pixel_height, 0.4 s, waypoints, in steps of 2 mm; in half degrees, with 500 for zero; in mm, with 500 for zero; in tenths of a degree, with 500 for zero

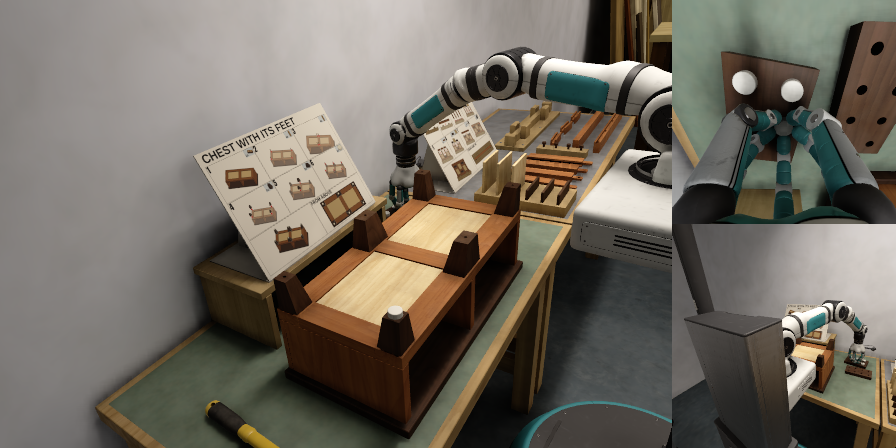R 156 681 1384, 0 100 0, 2 0 -100, 21, tips 0 -19 146, 17 -4 148, 11 15 147, -11 15 147, -18 -6 147. Base. Camera 1457, -5 46 89, 99 11 0

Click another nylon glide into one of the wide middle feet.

R407208387500500500483t500505498i494501496m496494497r504494497l507502497 B500500500
